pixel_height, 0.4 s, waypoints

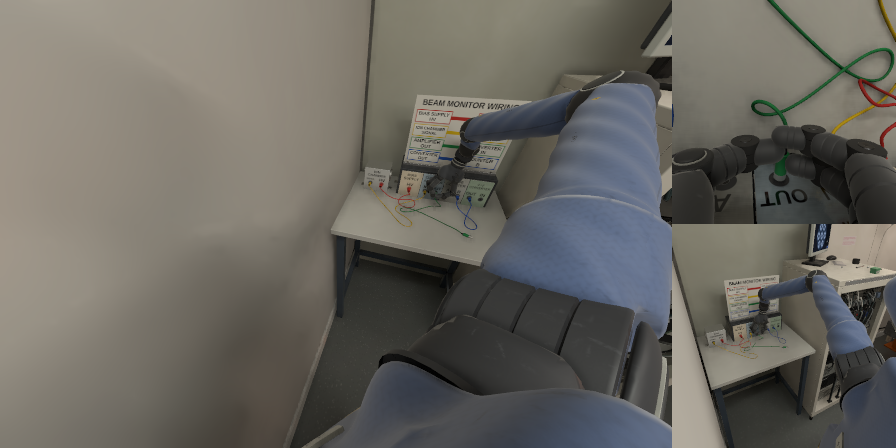R 490 618 934, -23 97 8, -95 -25 22, 0, tips 0 -11 159, 15 -2 158, -15 12 162. Base. Head -39 40. Camera 662, 0 65 76, 100 0 0

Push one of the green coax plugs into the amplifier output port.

R434195045500500500500t500518487i500491493m500481489 B500500500
